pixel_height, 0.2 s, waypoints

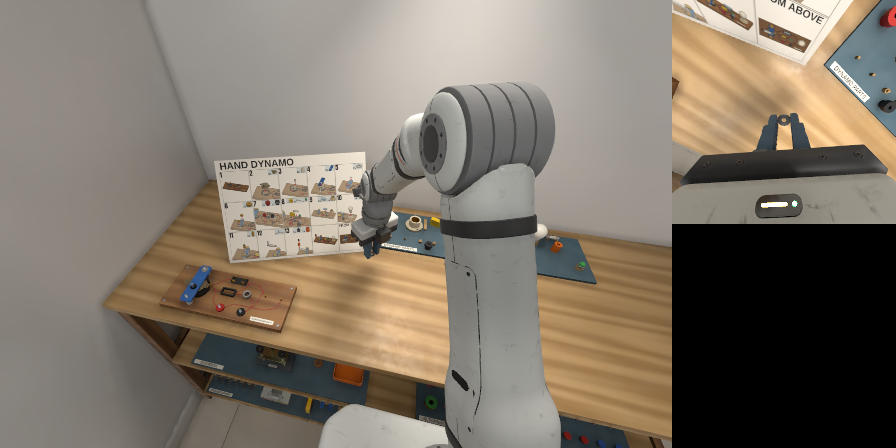R 96 631 527, 1 100 0, 85 -1 52, 18. Base. Camera 730, 0 71 71, 100 0 0

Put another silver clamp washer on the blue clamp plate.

R332256103500492501493 B501500500
